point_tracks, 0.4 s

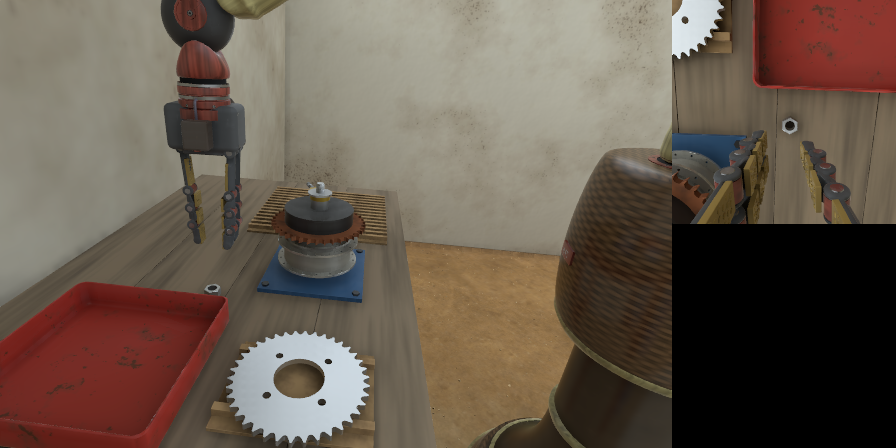R -179 8 561, -6 92 40, -100 -6 -1, 33. Camera 356, 6 -91 -40
0: (207.5, 147.6, 0.514)
1: (231.5, 229.7, 0.562)
2: (195.7, 227.6, 0.561)

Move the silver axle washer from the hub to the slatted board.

0: (257.3, 92.3, 0.520)
1: (281.9, 177.2, 0.573)
2: (236.6, 177.0, 0.562)
